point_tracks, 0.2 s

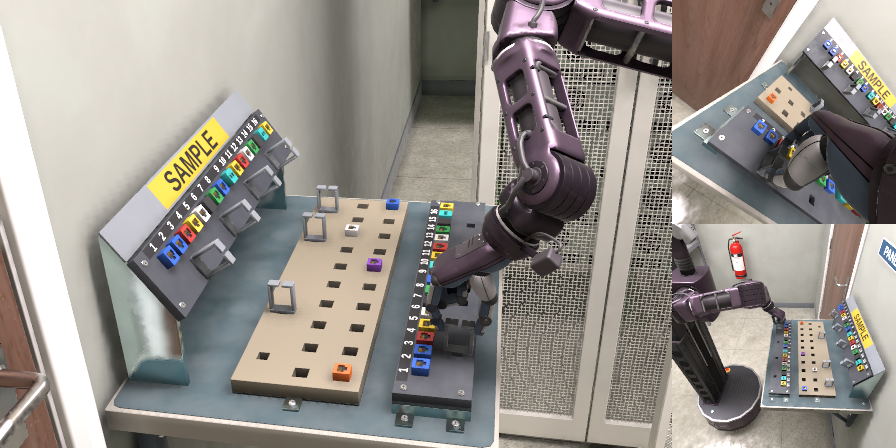R 143 116 892, 7 87 48, -97 -5 22, 19, tips 14 17 105, 13 60 106, 6 37 53, -8 35 47, -18 35 43. Base. Camera 597, -5 -88 -47
0: (459.0, 233.4, 0.835)
1: (475.1, 324.4, 0.888)
2: (441.5, 321.9, 0.897)
3: (0.014, 0.017, 0.105)
4: (0.013, 0.060, 0.106)
5: (0.006, 0.037, 0.053)
6: (-0.008, 0.035, 0.047)
7: (-0.018, 0.035, 0.043)
base: (0.000, 0.000, 0.000)

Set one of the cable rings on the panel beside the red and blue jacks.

0: (459.3, 232.6, 0.835)
1: (477.2, 323.7, 0.888)
2: (439.8, 321.0, 0.897)
3: (0.014, 0.013, 0.105)
4: (0.013, 0.064, 0.106)
